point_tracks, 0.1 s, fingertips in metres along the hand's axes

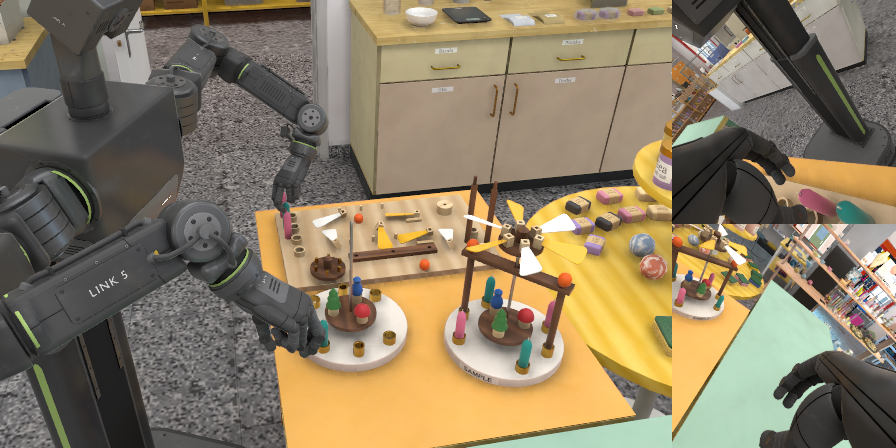R -60 151 809, 0 83 55, 100 5 -8, 30, tips 12 18 104, 20 61 105, 6 60 105, -8 34 55, -18 33 50. L -114 -49 1506, 1 83 55, 54 -47 70, 27, tips 12 -20 104, 20 -59 106, 6 -60 106, -8 -34 55, -18 -33 50. Base. Camera 909, -1 -83 -56
0: (282.4, 267.5, 0.742)
1: (267.4, 342.3, 0.810)
2: (306.7, 344.8, 0.807)
3 thumb: (0.012, 0.018, 0.104)
4 index: (0.020, 0.061, 0.105)
5 middle: (0.006, 0.060, 0.105)
6 ring: (-0.008, 0.034, 0.055)
7 little: (-0.018, 0.033, 0.050)
10: (283.5, 156.5, 1.440)
11: (292.1, 197.6, 1.523)
12: (280.1, 206.7, 1.490)
13 thumb: (0.012, -0.020, 0.104)
14 index: (0.020, -0.059, 0.106)
15 middle: (0.006, -0.060, 0.106)
16 ring: (-0.008, -0.034, 0.055)
17 little: (-0.018, -0.033, 0.050)
base: (0.000, 0.000, 0.000)

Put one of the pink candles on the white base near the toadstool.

0: (282.4, 267.6, 0.742)
1: (267.2, 342.3, 0.810)
2: (306.7, 344.8, 0.807)
4 index: (0.020, 0.060, 0.105)
6 ring: (-0.009, 0.034, 0.055)
7 little: (-0.017, 0.033, 0.050)
10: (283.0, 161.8, 1.445)
11: (291.6, 202.5, 1.528)
12: (279.6, 211.6, 1.495)
13 thumb: (0.013, -0.020, 0.104)
17 little: (-0.017, -0.033, 0.049)
